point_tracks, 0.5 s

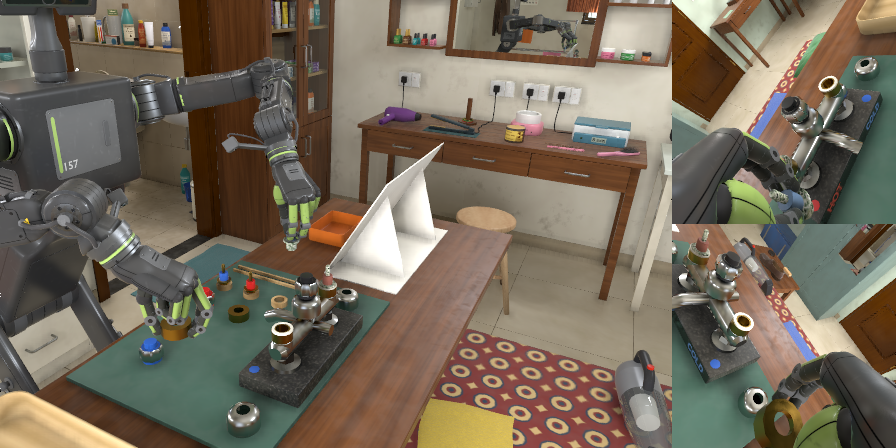R -236 151 797, -2 92 40, 100 -1 6, 36, tips 15 21 124, 24 73 126, 7 72 125, -10 43 56, -22 42 51. L -90 16 1087, -3 92 40, -53 -35 77, 12, tips 15 -33 124, 24 -60 125, 6 -60 125, -10 -43 56, -22 -42 50. Base. Camera 652, 3 -92 -40
0: (166.1, 252.6, 0.749)
1: (155.4, 325.7, 0.796)
2: (194.3, 325.0, 0.799)
3: (0.015, 0.021, 0.124)
4: (0.024, 0.073, 0.126)
5: (0.007, 0.072, 0.125)
6: (-0.010, 0.043, 0.056)
7: (-0.022, 0.042, 0.051)
10: (289.8, 173.9, 1.039)
11: (286.3, 227.9, 1.099)
12: (293.7, 233.7, 1.074)
13: (0.015, -0.033, 0.124)
14: (0.024, -0.060, 0.125)
15: (0.006, -0.060, 0.125)
16: (-0.010, -0.043, 0.056)
17: (-0.022, -0.042, 0.050)
base: (0.000, 0.000, 0.000)

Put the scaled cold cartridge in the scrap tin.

0: (166.3, 252.2, 0.750)
1: (160.9, 325.3, 0.796)
2: (189.3, 324.7, 0.799)
3: (0.018, 0.046, 0.117)
4: (0.023, 0.059, 0.123)
5: (0.006, 0.060, 0.121)
6: (-0.011, 0.042, 0.056)
10: (294.3, 169.5, 1.159)
11: (291.3, 219.4, 1.214)
12: (296.7, 222.3, 1.201)
13: (0.015, -0.042, 0.121)
14: (0.023, -0.054, 0.123)
15: (0.006, -0.056, 0.123)
16: (-0.011, -0.043, 0.056)
17: (-0.021, -0.041, 0.051)
